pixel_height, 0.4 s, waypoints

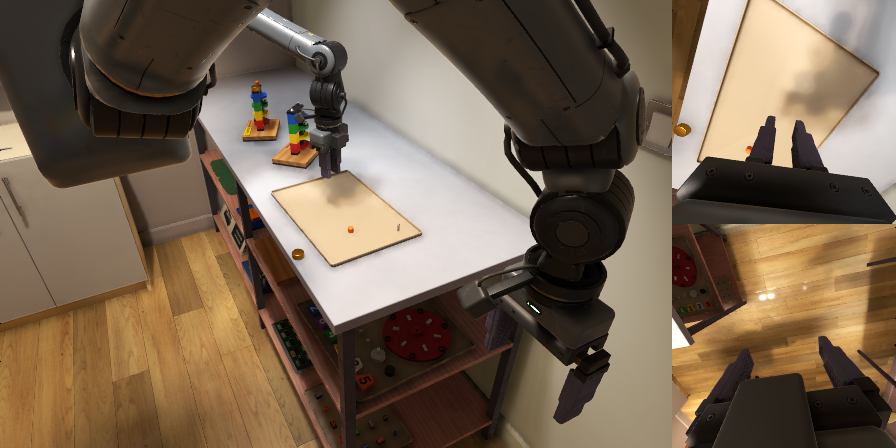R 201 427 328, 0 100 0, 43 0 -90, 94. L -31 578 1092, 0 100 0, 70 0 72, 26. Base. Camera 686, -2 57 82, 100 3 0

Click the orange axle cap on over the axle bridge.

R529370259500500500500 L350215050500450500500 B500500500
